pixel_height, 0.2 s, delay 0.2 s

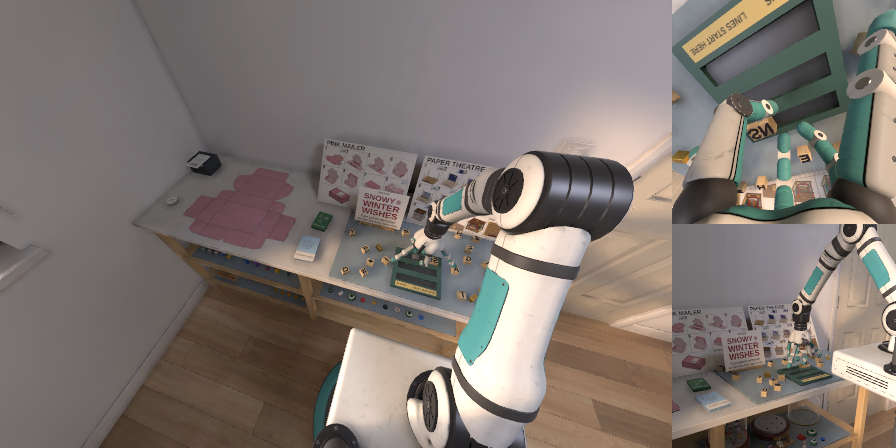R 332 760 445, 3 100 -1, 12 1 99, 35, tips 0 -26 146, 111 -36 131, 15 21 147, -15 21 146, -110 -36 132. Base. Camera 828, 0 78 62, 100 0 0

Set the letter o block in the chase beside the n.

R393257077502536501501t500500500i503499497m500500500r500500500l497499497 B500500500
